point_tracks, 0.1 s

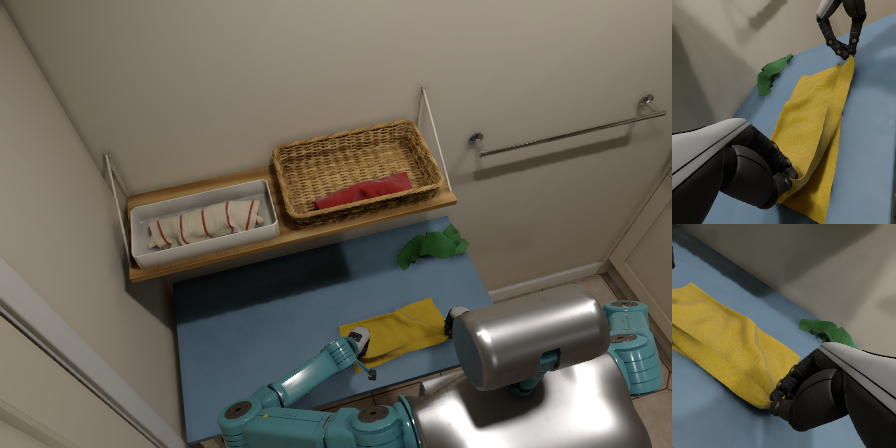R 328 314 1445, -18 66 73, -33 -73 59, 0, tips 15 44 123, 21 56 126, 5 46 121. L 70 361 1408, 8 63 77, -33 75 -57, 0, tips 11 -49 119, 20 -51 123, 3 -55 124. Base. Camera 1386, -3 -61 -79
0: (465.3, 310.5, 1.357)
1: (451.6, 336.2, 1.439)
2: (448.3, 330.1, 1.451)
3: (0.015, 0.044, 0.123)
4: (0.021, 0.056, 0.126)
5: (0.005, 0.046, 0.121)
10: (358.3, 332.7, 1.315)
11: (359.1, 355.8, 1.402)
12: (361.3, 349.4, 1.414)
13: (0.011, -0.049, 0.119)
14: (0.020, -0.051, 0.123)
15: (0.003, -0.055, 0.124)
base: (0.000, 0.000, 0.000)

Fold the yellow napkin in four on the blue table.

0: (465.2, 304.2, 1.352)
1: (450.7, 330.2, 1.433)
2: (447.5, 324.1, 1.445)
3: (0.020, 0.075, 0.105)
4: (0.019, 0.030, 0.112)
5: (0.005, 0.043, 0.119)
10: (354.7, 327.5, 1.310)
11: (357.4, 351.3, 1.397)
12: (359.2, 344.7, 1.408)
13: (0.020, -0.072, 0.106)
14: (0.019, -0.034, 0.113)
15: (0.005, -0.044, 0.119)
